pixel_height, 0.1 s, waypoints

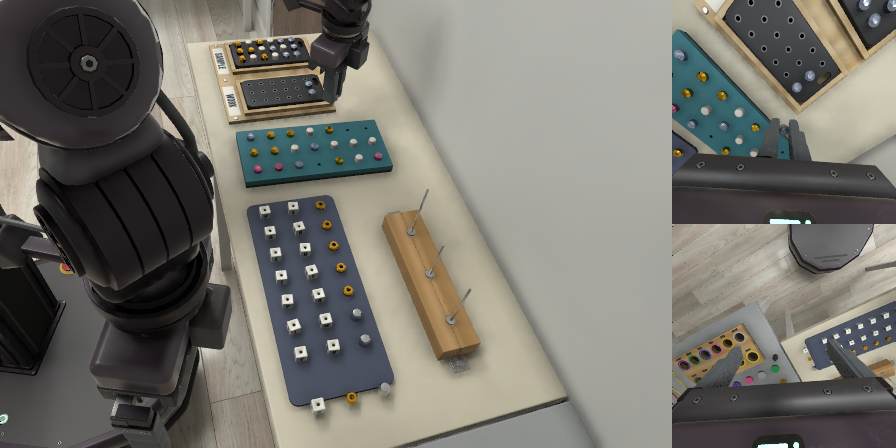R -77 435 171, 0 100 0, 9 0 100, 110. L 70 631 748, 0 100 0, 50 0 86, 11. Base. Camera 693, 10 80 59, 99 -12 0

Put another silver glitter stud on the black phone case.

R176363258500500500500 L312069060500501500489 B500500500
